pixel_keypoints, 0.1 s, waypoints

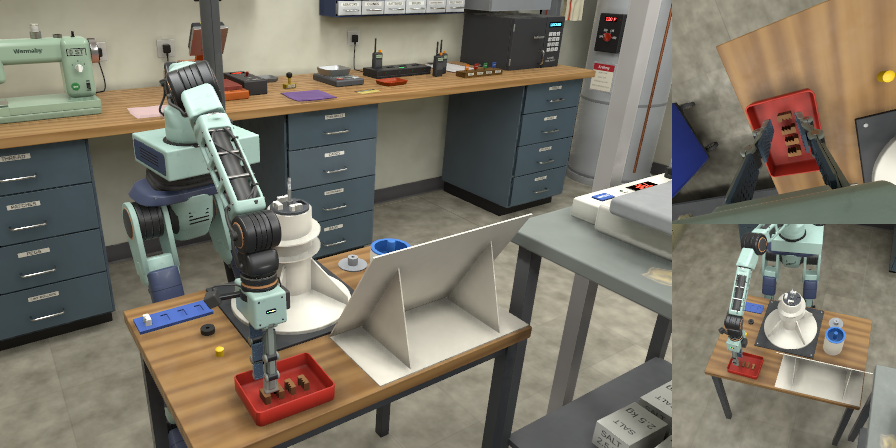R -131 277 1068, 1 94 33, -49 -28 82, 40. Base. Camera 737, 1 -92 -40

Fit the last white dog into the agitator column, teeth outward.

R388596549398691549387669546 B500500500
